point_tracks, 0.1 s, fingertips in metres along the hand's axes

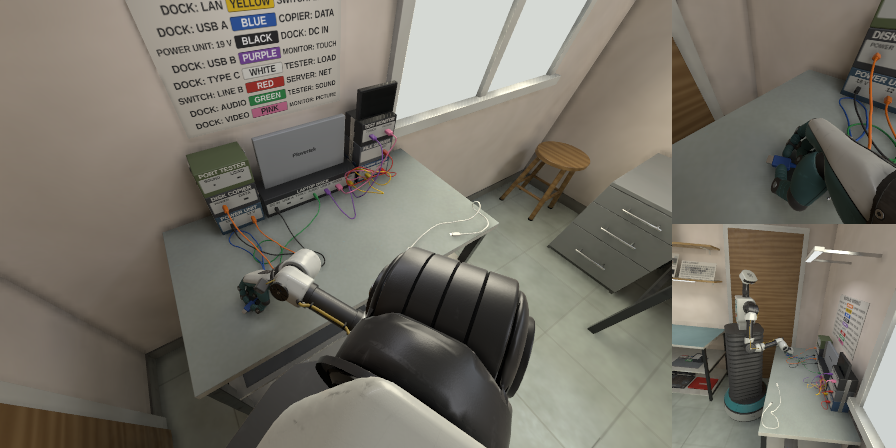R -235 224 716, -34 87 35, -78 -47 41, 5, tips 19 32 107, 18 59 108, 6 45 63, -10 42 55, -22 41 51. Base. Head -56 48. Camera 1496, 1 -66 -75
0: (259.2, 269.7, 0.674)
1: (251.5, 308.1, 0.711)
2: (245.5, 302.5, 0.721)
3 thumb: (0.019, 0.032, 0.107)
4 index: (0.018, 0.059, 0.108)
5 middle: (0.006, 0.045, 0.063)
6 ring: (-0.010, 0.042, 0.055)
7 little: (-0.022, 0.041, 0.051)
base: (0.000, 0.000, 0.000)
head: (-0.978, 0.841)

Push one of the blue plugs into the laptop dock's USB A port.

0: (259.2, 269.4, 0.673)
1: (250.8, 307.3, 0.711)
2: (246.0, 302.8, 0.720)
3 thumb: (0.019, 0.043, 0.101)
4 index: (0.020, 0.048, 0.102)
5 middle: (0.006, 0.045, 0.062)
6 ring: (-0.011, 0.044, 0.056)
7 little: (-0.021, 0.041, 0.051)
